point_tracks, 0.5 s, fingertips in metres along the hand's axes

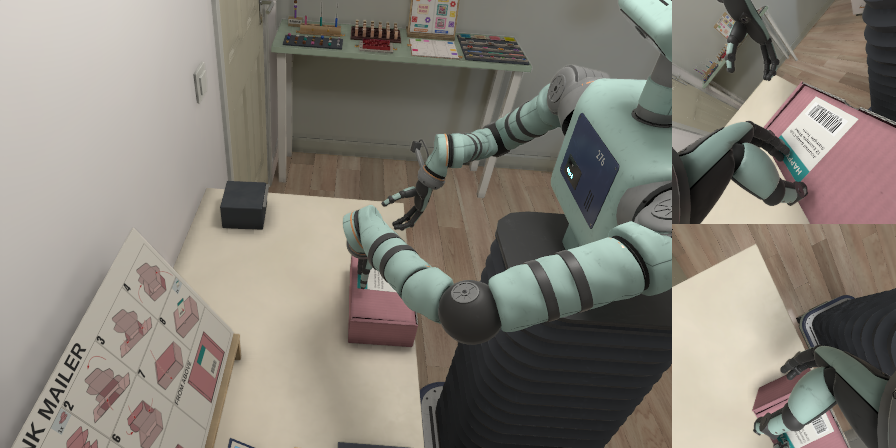R 135 -25 1227, -88 47 9, 41 66 63, 62, tips 13 2 105, 18 77 105, 4 77 105. L 62 117 1123, -8 87 48, -8 48 -87, 41, tips 13 -14 104, 17 -67 106, 3 -67 106. Base. Camera 907, 6 -76 -64
0: (435.6, 189.2, 1.216)
1: (385.0, 201.1, 1.201)
2: (396.7, 224.0, 1.252)
3 thumb: (0.013, 0.002, 0.105)
4 index: (0.018, 0.077, 0.105)
5 middle: (0.004, 0.077, 0.105)
10: (368.9, 228.9, 1.065)
11: (362.5, 284.0, 1.097)
12: (363.5, 268.3, 1.150)
13 thumb: (0.013, -0.014, 0.104)
14 index: (0.017, -0.067, 0.106)
15 middle: (0.003, -0.067, 0.106)
base: (0.000, 0.000, 0.000)

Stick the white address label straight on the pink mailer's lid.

0: (436.2, 189.1, 1.216)
1: (385.5, 200.9, 1.200)
2: (397.2, 223.9, 1.252)
4 index: (0.018, 0.076, 0.105)
5 middle: (0.004, 0.076, 0.105)
10: (372.8, 248.5, 0.986)
11: (367.9, 304.8, 1.028)
12: (365.8, 285.3, 1.077)
14 index: (0.018, -0.066, 0.106)
15 middle: (0.003, -0.066, 0.105)
